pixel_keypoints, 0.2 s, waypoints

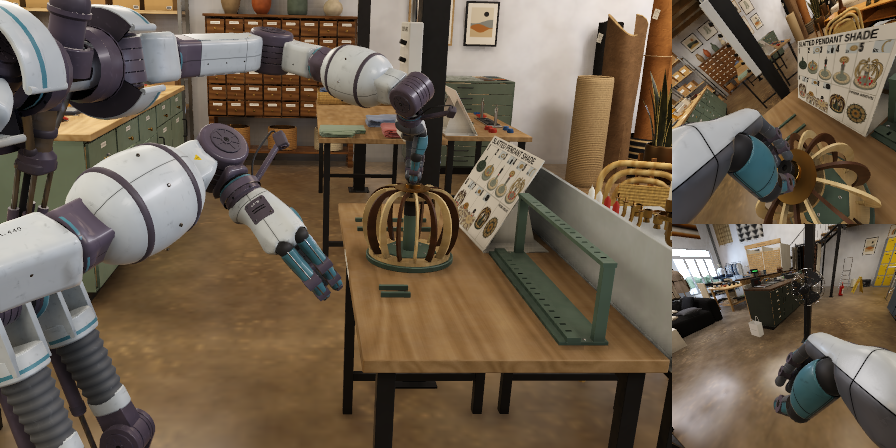R -19 84 1018, 55 75 36, 23 28 -93, 15, tips 21 40 154, 33 75 155, 9 75 155. L 204 -129 1783, -4 96 29, -10 29 -95, 20, tips 22 -37 153, 34 -77 155, 9 -78 154. Base. Camera 1437, 2 -96 -29

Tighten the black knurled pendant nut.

R440494500484576502490590498t500500500i500500500 L578358501574427505578424495t501490497i499508498m500504498 B500500500
